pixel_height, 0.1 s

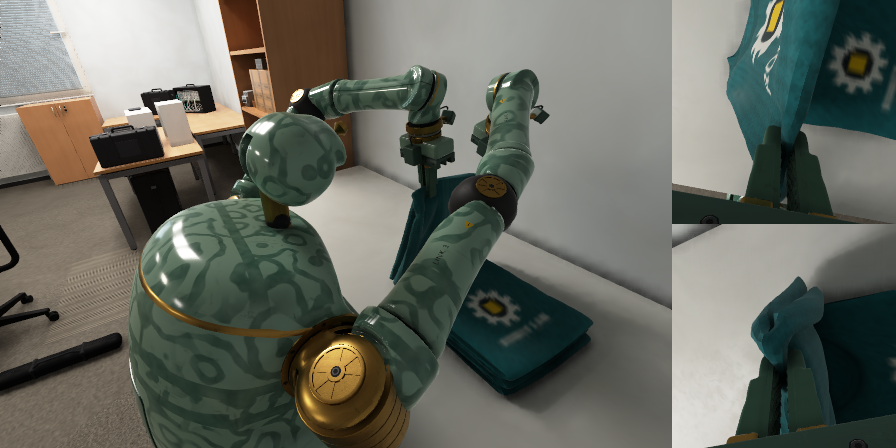R 343 300 749, 8 91 40, 45 32 -83, 7. L 178 295 665, 13 99 6, 48 0 -88, 7. Base. Camera 623, -4 48 88, 100 9 0

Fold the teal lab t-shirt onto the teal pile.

R489172323500500500498 L428189328500500500499 B500500500
